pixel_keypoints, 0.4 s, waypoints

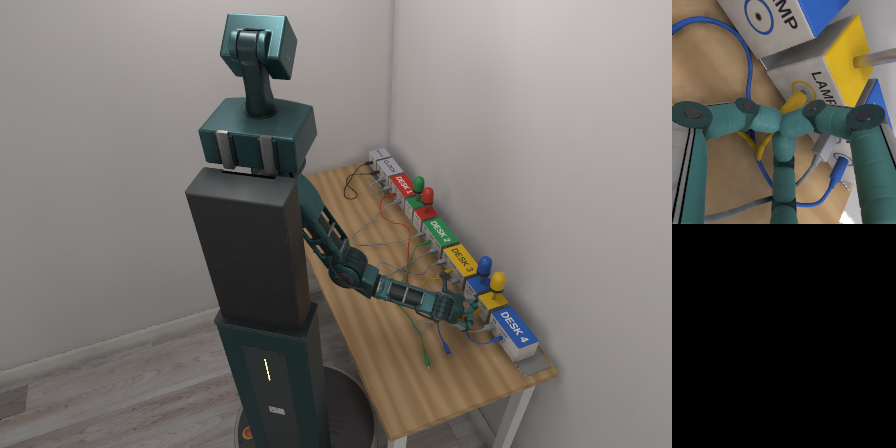R 410 269 1545, 75 28 60, 57 18 -80, 0, tips 0 -10 138, 4 2 135, -9 5 137. Base. Camera 1287, -4 -74 -67

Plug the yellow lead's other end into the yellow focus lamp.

R610620500630628503638632498t500518485i482490482m522487479 B500500500
